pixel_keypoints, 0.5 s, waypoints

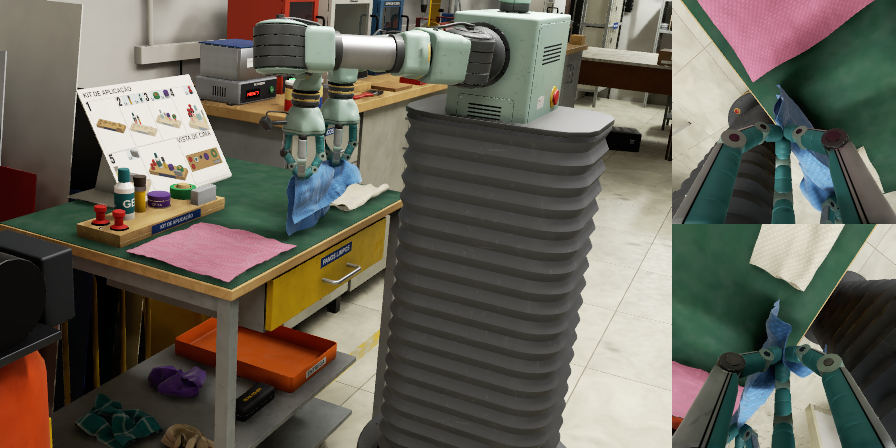R 1 -147 1878, -6 95 31, 86 21 -46, 3, tips 0 -11 145, 8 4 146, -8 3 144. L -75 -108 1736, -7 95 31, -86 -21 47, 1, tips 0 8 144, 7 -6 143, -7 -5 143. Base. Camera 1382, 6 -95 -31

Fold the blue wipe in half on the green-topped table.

R492345512483418513494422511t500516491i476487482m521490486 L456360511450440510456443511t500487492i485510490m514510489 B500500500
